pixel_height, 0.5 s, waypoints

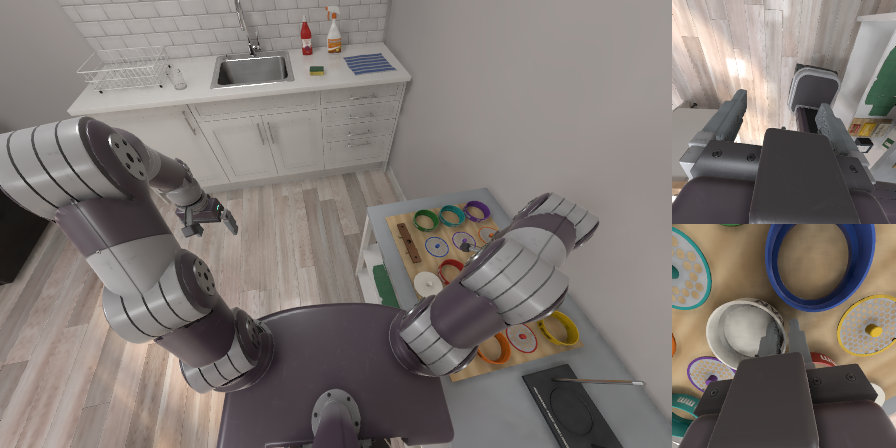R 519 769 282, 18 98 -9, -43 0 -90, 17. L -358 571 356, 0 100 0, 100 0 6, 94. Base. Camera 803, 0 83 55, 100 0 0

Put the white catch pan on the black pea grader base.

R481276033500500500483 L216229232500500500500 B500500500
